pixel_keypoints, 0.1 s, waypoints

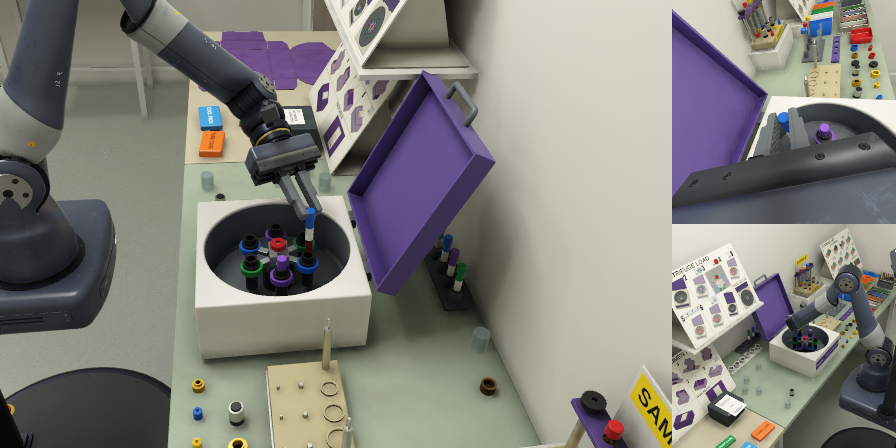R -43 -24 978, 44 85 -28, -84 29 -46, 15. Base. Camera 792, 6 -79 -61

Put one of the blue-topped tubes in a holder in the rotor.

R440387502479475501463483503 B500500500
